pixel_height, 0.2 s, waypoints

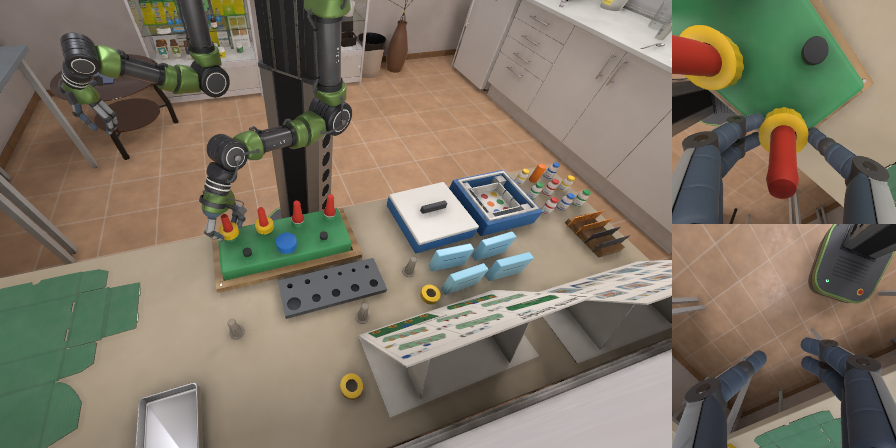R -712 602 855, 0 100 0, 99 0 -14, 37, tips 0 -28 146, 12 27 147, -12 26 147. L -278 713 548, 1 100 0, -52 0 -85, 45, tips 0 32 145, 12 -29 146, -12 -31 146. Base. Camera 814, 3 78 63, 100 -4 0

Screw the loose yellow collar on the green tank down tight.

R101126212500499501501t500499500i500500500m500500500 L227228102500506501504t500503500i500498500m500498500 B500500500
